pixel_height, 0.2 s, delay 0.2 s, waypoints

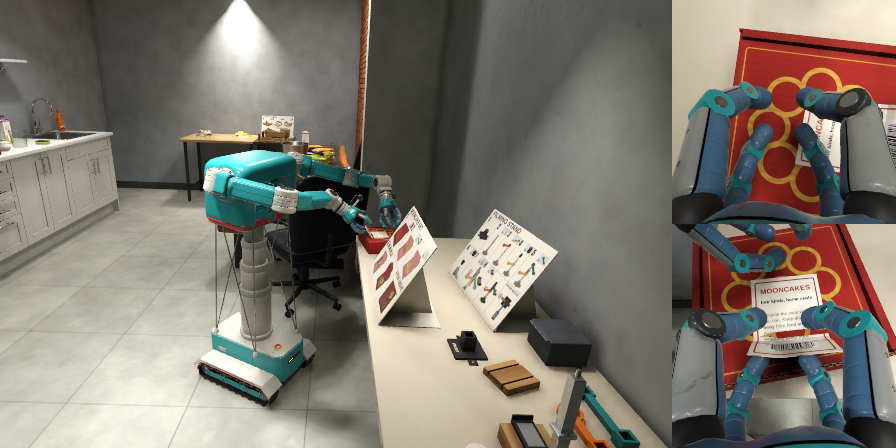R 161 608 1760, 82 57 2, -40 60 -69, 40, tips 0 -26 123, 26 0 123, 0 27 123, -27 0 124. L 272 602 1763, 19 77 -61, -51 -45 -73, 31, tips 0 22 123, 22 0 123, 0 -22 123, -22 0 123. Base. Camera 700, 1 32 95, 100 -3 0

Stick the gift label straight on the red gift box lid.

R366225092500500500491t500505500i495500500m500495500r506500500 L392225094500500500499t500500500i500500500m500500500r500500500 B499500500
